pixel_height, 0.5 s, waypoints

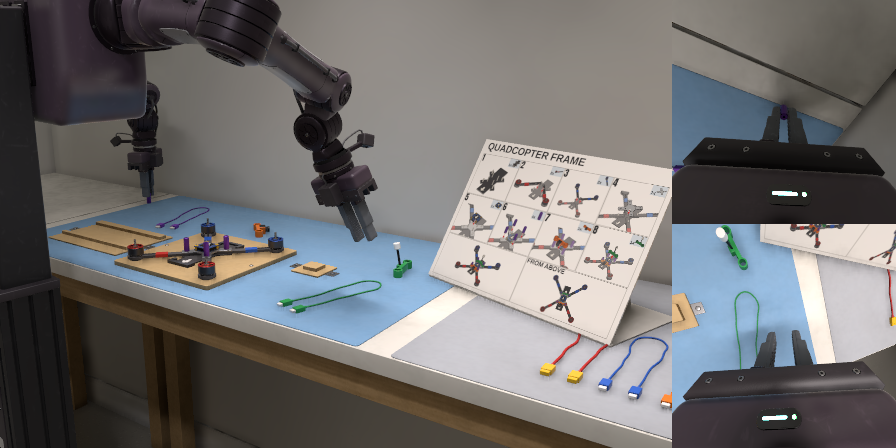R 48 363 1259, 38 92 4, 67 -25 -70, 22. L -540 461 2040, 0 100 0, 31 0 95, 10. Base. Camera 494, 0 26 96, 100 1 0

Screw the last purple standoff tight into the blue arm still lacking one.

R363232131 L146173086500500500490 B500500500
